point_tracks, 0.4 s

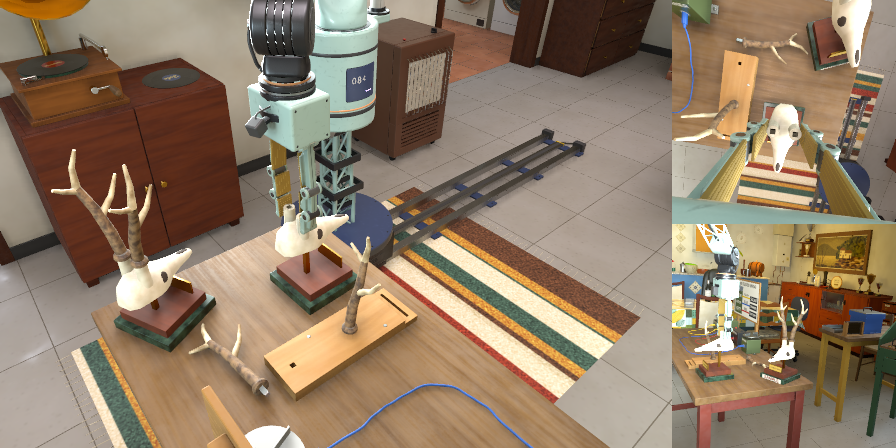R -76 -24 934, 0 80 61, -66 -45 60, 61. Camera 746, -1 -80 -60
0: (291.1, 154.5, 0.861)
1: (308.3, 220.0, 0.910)
2: (281.8, 201.3, 0.958)

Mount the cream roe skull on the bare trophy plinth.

0: (291.4, 159.6, 0.867)
1: (305.5, 222.3, 0.921)
2: (284.7, 207.5, 0.959)
